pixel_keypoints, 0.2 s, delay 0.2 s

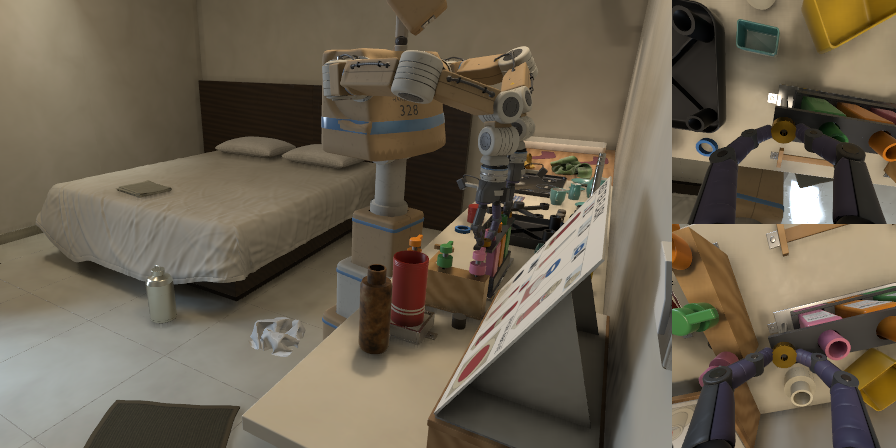R 356 37 1095, -2 94 33, 73 -22 65, 21, tips 0 -19 144, 0 19 145. L 486 -34 1304, -2 94 34, -32 32 -89, 21, tips 0 19 145, 0 -18 145. Base. Camera 544, 1 -94 -33

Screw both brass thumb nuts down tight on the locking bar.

R654449499642521511652521488t500531483i500454470 L674419500666482508672480490t500468483i500545471 B500500500
